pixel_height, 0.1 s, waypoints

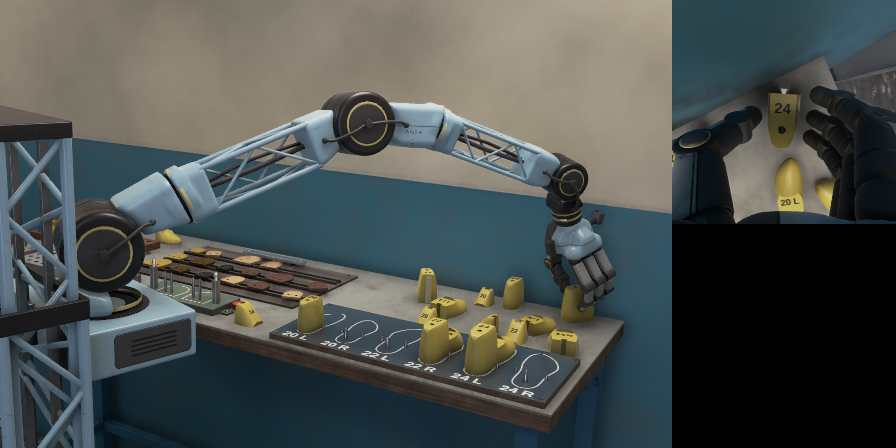R 543 526 1692, 28 94 22, 51 5 -86, 53, tips 0 -39 176, 30 38 178, 0 37 178, -30 38 178. Base. Camera 594, 1 23 97, 100 -3 0

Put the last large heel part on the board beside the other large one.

R576295055500500500501t500500500i500500500m500501500r500500500 B500500500
